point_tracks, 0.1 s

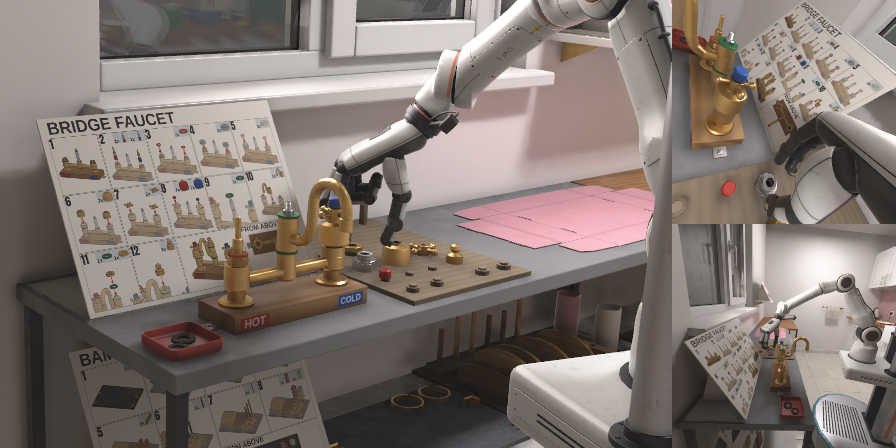R 49 15 1838, -5 97 25, -100 -6 5, 46, tips 21 33 177, 33 100 179, 9 100 178, -14 57 94, -31 56 85. Base. Camera 559, 4 -96 -26
0: (368.9, 160.5, 1.808)
1: (385.1, 233.5, 1.836)
2: (344.9, 231.1, 1.839)
3: (0.021, 0.033, 0.177)
4: (0.033, 0.100, 0.179)
5: (0.009, 0.100, 0.178)
6: (-0.014, 0.057, 0.094)
7: (-0.031, 0.056, 0.085)
base: (0.000, 0.000, 0.000)

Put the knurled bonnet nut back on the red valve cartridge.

0: (368.1, 175.8, 1.811)
1: (384.1, 248.4, 1.839)
2: (344.2, 245.9, 1.842)
3: (0.022, 0.033, 0.177)
7: (-0.030, 0.056, 0.085)
